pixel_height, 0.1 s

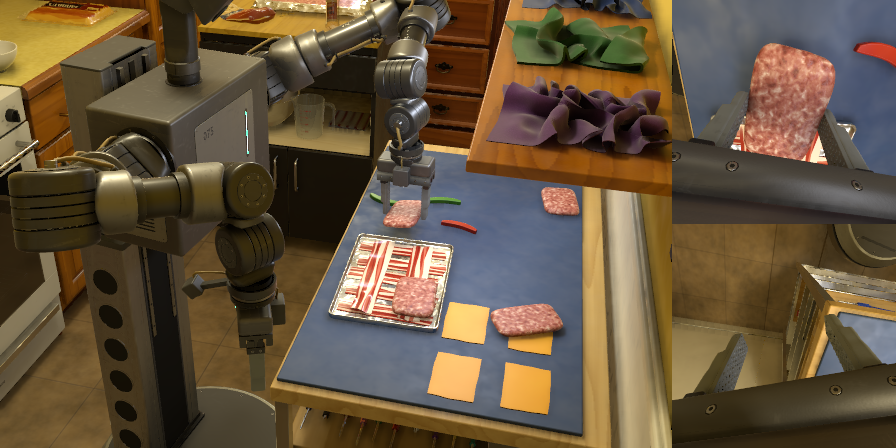R -110 803 948, 0 100 0, -15 0 99, 80. L 154 849 1493, 3 100 -2, 94 -4 -33, 71. Base. Camera 916, 1 51 86, 100 -1 0

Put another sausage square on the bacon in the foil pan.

R255362113 L392221067500493502497 B500500500
